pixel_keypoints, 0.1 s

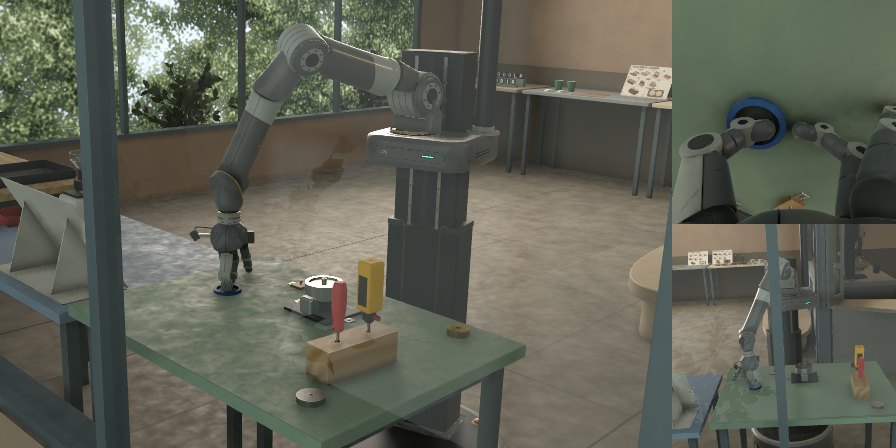R -280 163 2190, -2 97 25, 6 -25 97, 20, tips 0 -23 158, 30 123 158, 0 20 160, -30 123 158. Camera 1529, 2 -97 -26

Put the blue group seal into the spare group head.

R393525500392593502395588498t500505500i500502499m500496500r500502499
